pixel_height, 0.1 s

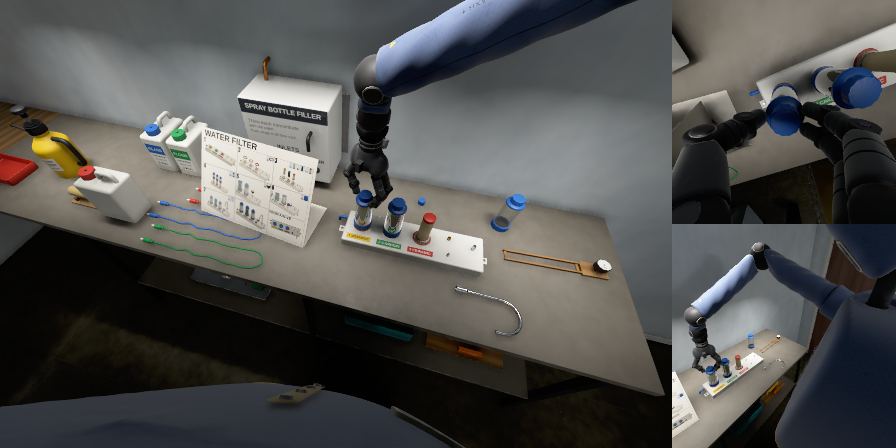R 86 639 598, 1 100 0, 75 0 -66, 44, tips 0 -34 176, 15 32 178, -15 33 178. Base. Camera 824, 0 80 61, 100 0 0

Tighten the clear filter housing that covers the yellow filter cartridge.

R364194185500449500499t500500500i500500500m500500500 B500500500
